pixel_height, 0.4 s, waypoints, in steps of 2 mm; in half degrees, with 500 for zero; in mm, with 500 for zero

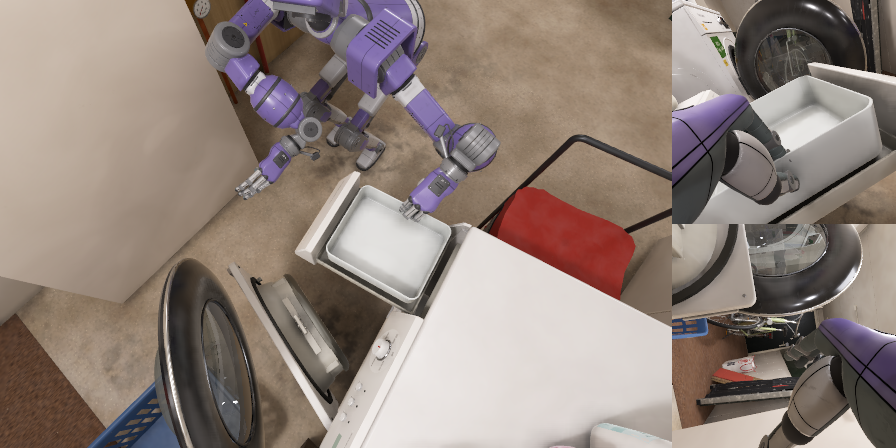R -265 991 469, -82 55 -14, -14 -43 -89, 96, tips 15 -12 123, 21 106 124, 4 106 125, -13 107 122. L 152 873 336, -33 94 -10, 59 28 76, 0, tips 16 -37 124, 22 -50 126, 5 -49 123, -12 -46 121. Camera 1691, -2 95 32, 100 2 0

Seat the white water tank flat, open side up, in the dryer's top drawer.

R251181350t500500500i500500500m500500500r500500500 L404211400499500500500t503465482i497523488m500505497r500505498
